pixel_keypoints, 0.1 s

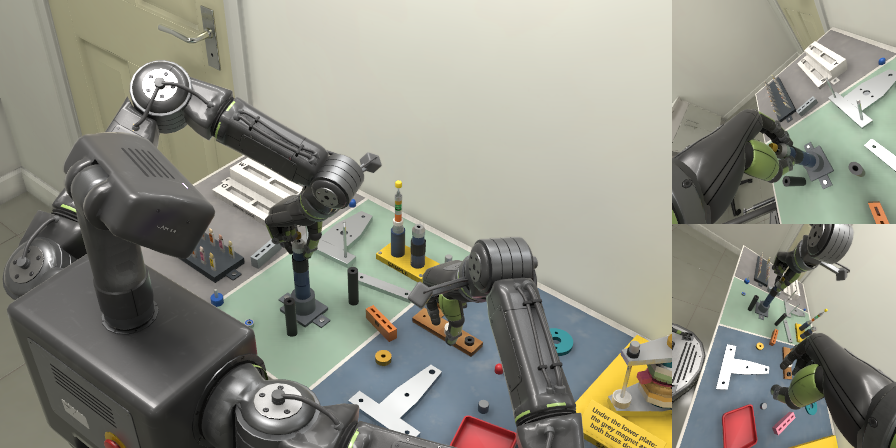R 154 147 1280, 4 78 62, -39 -56 73, 15, tips 15 25 125, 15 68 126, 6 43 74, -10 40 66, -21 39 60. L -60 41 1519, 3 79 62, 74 39 -54, 13, tips 14 -33 124, 23 -60 125, 7 -63 125, -10 -43 56, -22 -42 51. Base. Camera 1926, -3 -78 -62

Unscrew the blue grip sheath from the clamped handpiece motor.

R608558500612665499598638501t500501500i500500500m500500499l500500500 L460450500468539502460531497t501494498i500502499m499505498r500500500l500500500 B500500500
